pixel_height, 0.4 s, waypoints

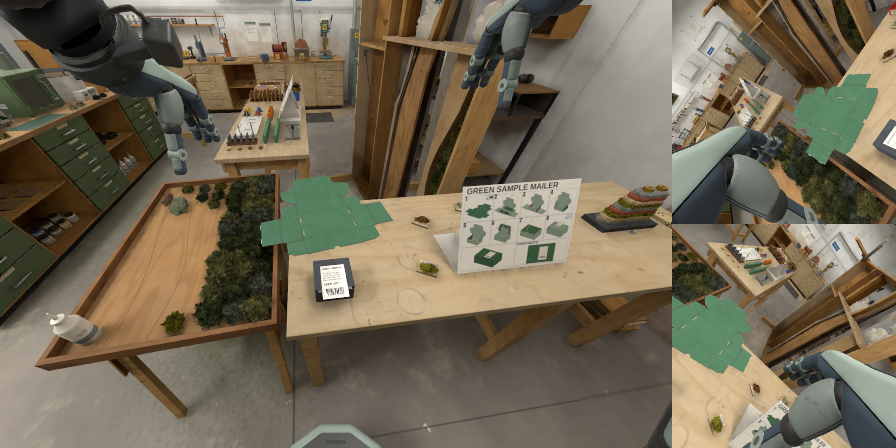R 207 75 354, 0 100 0, 0 0 100, 81, tips 13 -10 103, 18 89 104, 3 90 105, -11 90 102. L -194 138 301, 0 100 0, 0 0 -100, 81, tips 13 10 103, 18 -89 104, 3 -89 105, -11 -90 102. Base. Head 0 43. Camera 664, 0 68 73, 100 0 0

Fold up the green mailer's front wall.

R485089589 L198148526 B585407556
